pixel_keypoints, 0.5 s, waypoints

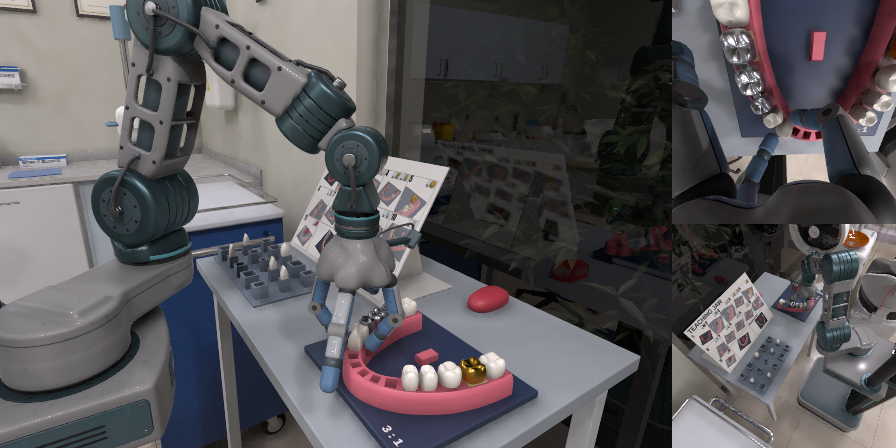R 28 163 579, 0 95 30, -29 28 -91, 160, tips 0 -126 136, 24 0 158, 0 125 137, -24 0 158. Base. Camera 383, 0 -96 -30

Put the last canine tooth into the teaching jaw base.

R514505509525583509497672508i500500500m500500499r500500500 B500500500
